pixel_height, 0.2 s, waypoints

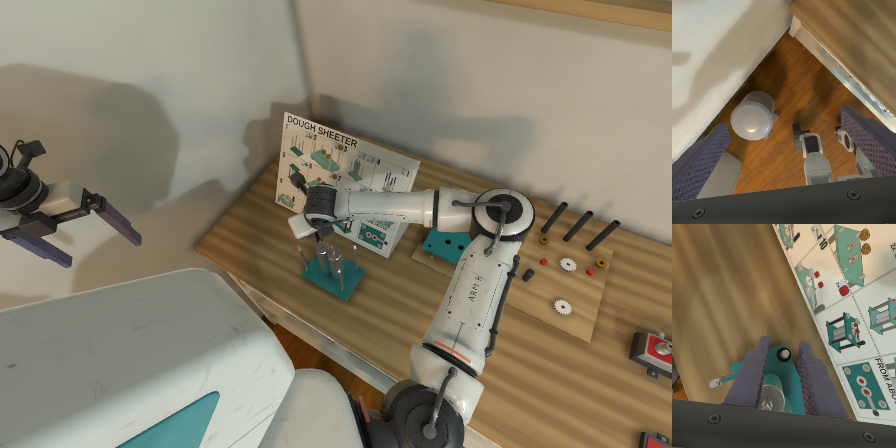R -126 741 466, -19 91 36, 89 1 45, 32. L -523 542 322, 0 100 0, 95 0 30, 128. Base. Camera 890, -8 84 54, 100 10 0

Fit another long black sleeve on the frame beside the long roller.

R316220190501500499500 L099248348 B500500500
